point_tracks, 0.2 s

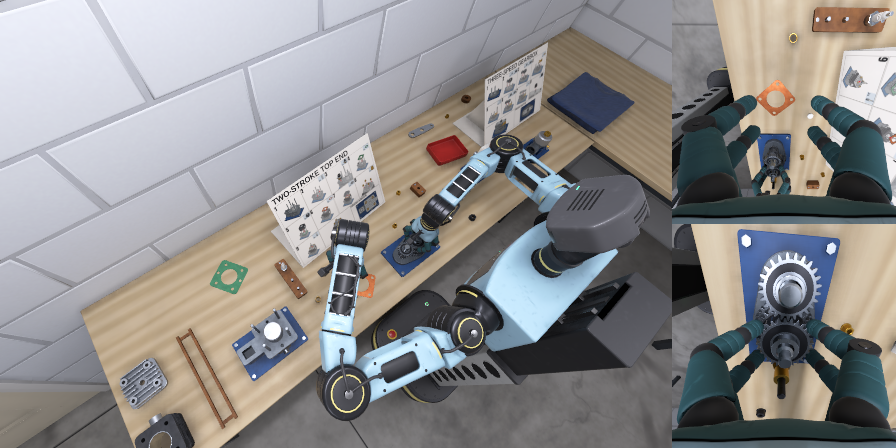R 284 58 1100, -4 45 89, -66 -68 31, 41, tips 19 -27 130, 19 30 131, -19 32 131, -19 -30 131. L 26 128 893, -4 46 89, -61 -72 35, 53, tips 19 35 131, 19 -35 131, -19 -35 131, -19 35 131. Base. Camera 1068, 4 -46 -88
0: (426.9, 224.4, 0.992)
1: (423.0, 245.9, 1.090)
2: (410.0, 233.7, 1.109)
3: (0.019, -0.027, 0.130)
4: (0.019, 0.030, 0.131)
5: (-0.019, 0.032, 0.131)
6: (-0.019, -0.030, 0.131)
10: (347.6, 251.9, 0.786)
11: (336.5, 258.3, 0.905)
12: (352.4, 278.2, 0.880)
13: (0.019, 0.035, 0.131)
14: (0.019, -0.035, 0.131)
15: (-0.019, -0.035, 0.131)
16: (-0.019, 0.035, 0.131)
base: (0.000, 0.000, 0.000)

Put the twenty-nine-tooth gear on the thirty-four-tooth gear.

0: (426.8, 224.4, 0.993)
1: (423.4, 246.3, 1.090)
2: (409.4, 233.3, 1.110)
3: (0.019, -0.031, 0.130)
4: (0.019, 0.033, 0.131)
5: (-0.019, 0.035, 0.131)
6: (-0.019, -0.033, 0.131)
10: (347.6, 252.0, 0.786)
11: (336.4, 258.4, 0.905)
12: (352.4, 278.1, 0.880)
13: (0.019, 0.034, 0.131)
15: (-0.019, -0.034, 0.131)
16: (-0.019, 0.036, 0.131)
